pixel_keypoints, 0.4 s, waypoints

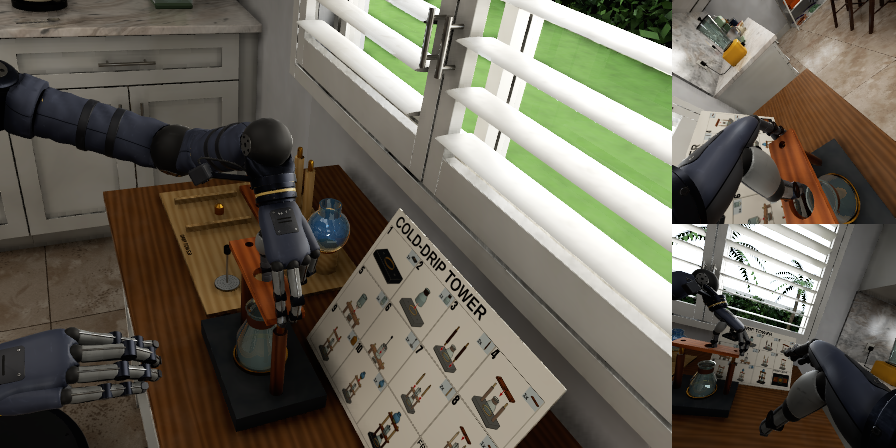R -251 160 666, 40 38 83, 88 -43 -22, 96, tips 15 -12 123, 21 106 124, 4 106 125, -13 107 122, -28 104 102. L -88 104 902, -8 83 55, -39 -54 75, 78, tips 15 -4 124, 23 -98 127, 6 -96 125, -10 -43 56, -21 -40 55. Base. Camera 1562, 10 -83 -55

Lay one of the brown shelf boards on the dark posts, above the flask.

R178681500 L441507504431582498449635511t501480499i500506502m500512500r500500500l501500500 B500500500
